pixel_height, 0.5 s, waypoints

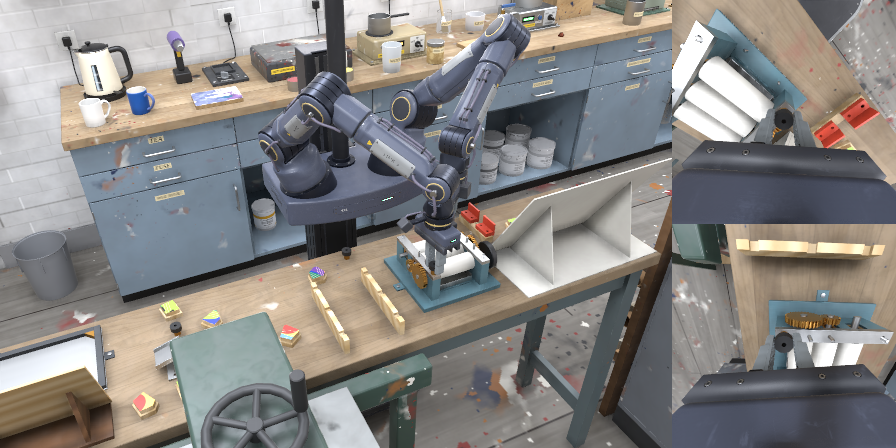R 195 851 1051, 0 100 0, -49 0 87, 25. L 263 852 1248, 0 100 0, 48 0 88, 25. Base. Camera 964, -3 57 82, 100 5 0

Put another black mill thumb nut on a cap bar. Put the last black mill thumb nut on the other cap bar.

R434264113500501500515 L449217112500500499510 B500500500
